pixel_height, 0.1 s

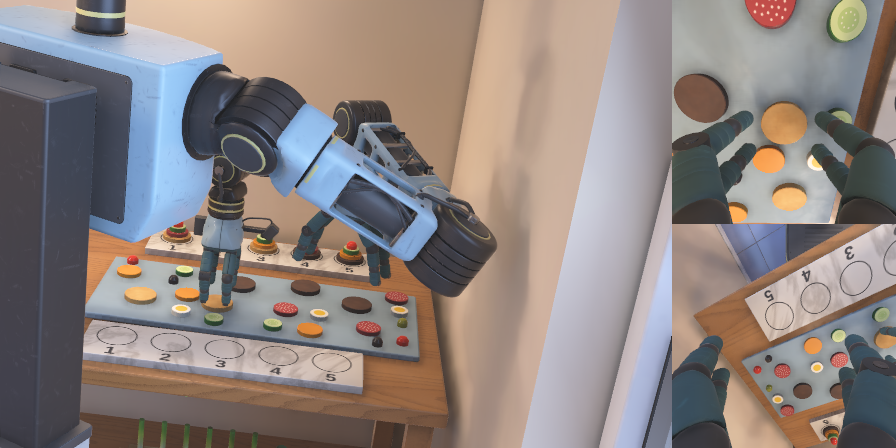R 89 620 1483, 0 100 0, -89 0 46, 112, tips 19 -66 131, 19 66 131, -19 66 131, -19 -66 131. L -105 756 1634, 0 100 0, -4 0 -100, 57, tips 19 37 131, 19 -37 131, -19 -37 131, -19 37 131. Base. Camera 804, 5 35 93, 99 -13 0

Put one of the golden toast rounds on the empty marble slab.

R341260184t500500500i500500500m500500500r500500500 L217295031500500500494t500498500i500502500m500502500r500498500 B500500500
